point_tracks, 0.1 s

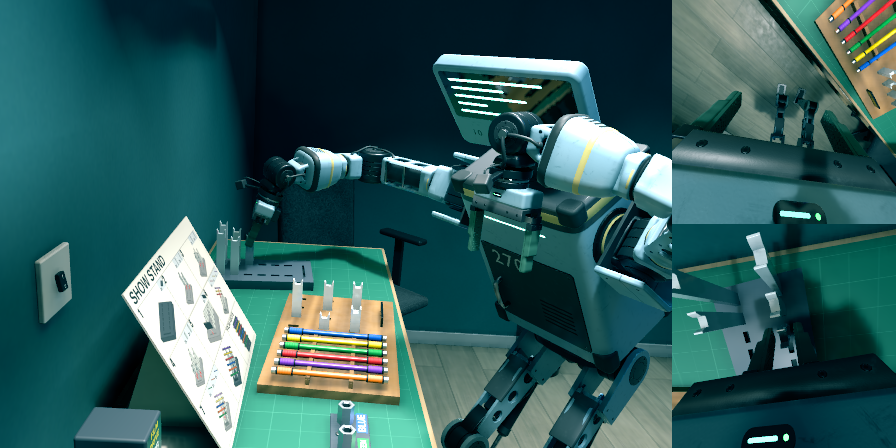R -237 45 1670, -42 88 21, -10 -28 96, 26. L 281 52 1045, -7 96 27, -52 -26 81, 110. Base. Camera 601, 6 -96 -27
0: (266.0, 200.5, 1.645)
1: (248.7, 241.9, 1.648)
2: (249.3, 236.8, 1.692)
10: (507.8, 184.9, 1.012)
11: (471.3, 242.1, 1.097)
12: (527.3, 264.9, 0.992)
base: (0.000, 0.000, 0.000)

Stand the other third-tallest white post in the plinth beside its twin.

0: (266.0, 199.2, 1.644)
1: (248.7, 240.6, 1.647)
2: (249.3, 235.6, 1.691)
